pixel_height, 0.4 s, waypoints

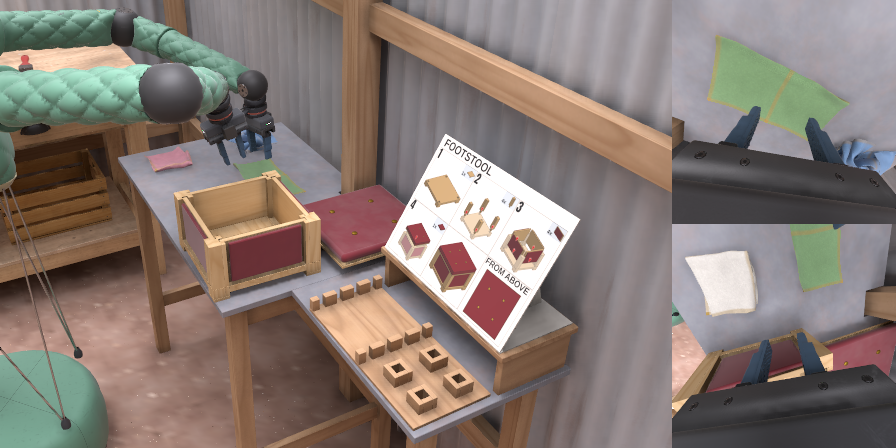R -266 914 1797, 20 97 12, 85 -23 47, 36. L -221 1011 2026, 6 100 1, -67 4 74, 64. Base. Camera 1103, 0 53 85, 100 -1 0

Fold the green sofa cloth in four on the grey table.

R229152210496500506500 L266151092500527508500 B500500500
